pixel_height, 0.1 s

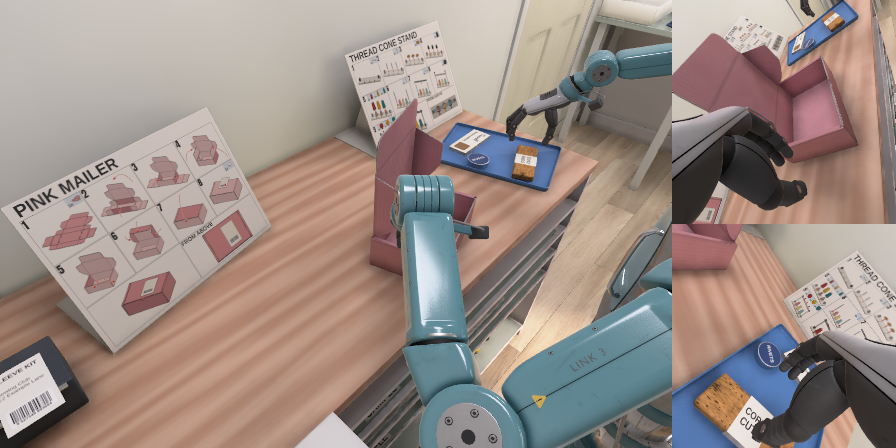R 506 600 1038, -1 100 1, -95 -1 32, 67, tips 15 6 124, 21 88 126, 4 88 125. L 125 548 561, -3 100 1, -3 1 -100, 31, tips 15 -24 124, 21 -69 125, 4 -69 125. Base. Camera 698, 0 65 76, 100 0 0

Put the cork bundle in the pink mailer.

R529140082499507499499t501500500i500500500m500500500 L406251153499495497500t499501500i500500500m500500500
